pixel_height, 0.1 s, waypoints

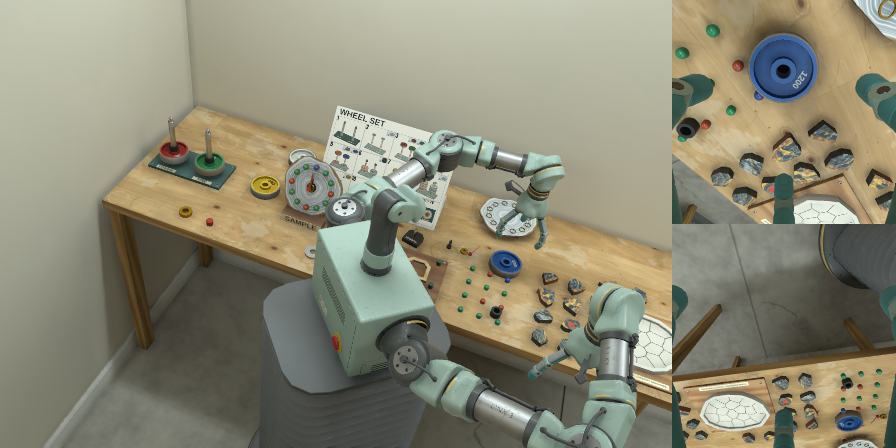R 603 1096 705, 0 100 0, -49 0 87, 142, tips 0 -82 147, 71 41 147, -71 41 147. L 668 1249 1291, 0 100 0, 36 0 93, 113, tips 0 65 147, 56 -33 147, -56 -32 147. Base. Camera 1409, 7 70 71, 100 -10 0

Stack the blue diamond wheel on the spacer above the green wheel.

R570375313500500500500t500500500i500500500 L509252065500517500500t500500500i499501500m500500500 B500500500
